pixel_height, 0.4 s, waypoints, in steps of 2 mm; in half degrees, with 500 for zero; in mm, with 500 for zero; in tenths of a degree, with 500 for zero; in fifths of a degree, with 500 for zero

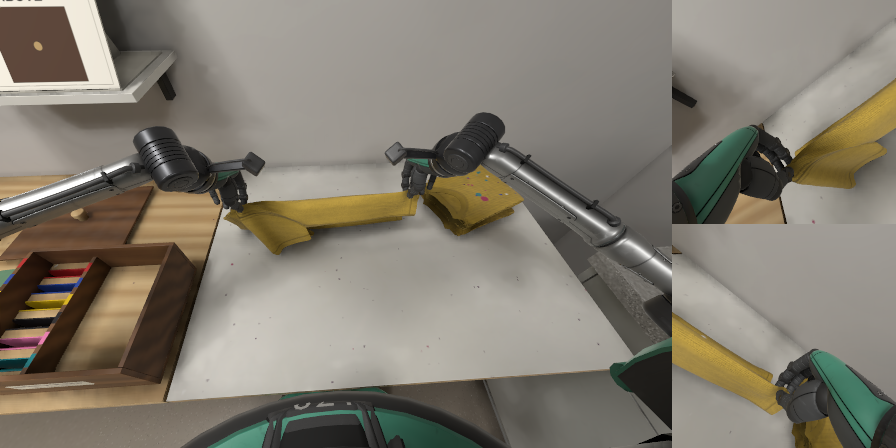R 168 397 410, 0 100 0, -7 0 100, 0, tips 16 46 121, 22 58 125, 4 56 124, -12 52 122, -28 54 109. L -206 398 370, 1 100 -2, 7 -2 -100, 0, tips 18 -43 122, 23 -58 125, 4 -58 125, -12 -53 122, -28 -55 109. Base. Head -5 48. Camera 1372, 0 78 63, 100 0 0

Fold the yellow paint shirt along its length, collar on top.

R408177498500500500500t503524487i497483493m501493497r500501500l500500500 L237189497500500501500t502474486i497519492m501510496r500499500l500500500 B500500500
